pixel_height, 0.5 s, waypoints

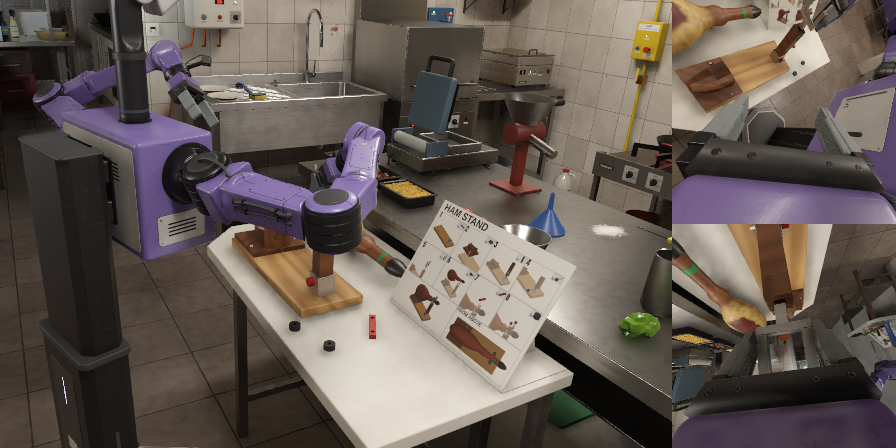R 2 467 1341, -34 74 58, -87 -1 -49, 76. L -335 349 1561, 57 68 -46, -24 -40 -89, 94. Base. Camera 774, 2 38 93, 100 -4 0

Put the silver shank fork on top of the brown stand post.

R327191306503500501490 L203116425 B500500500
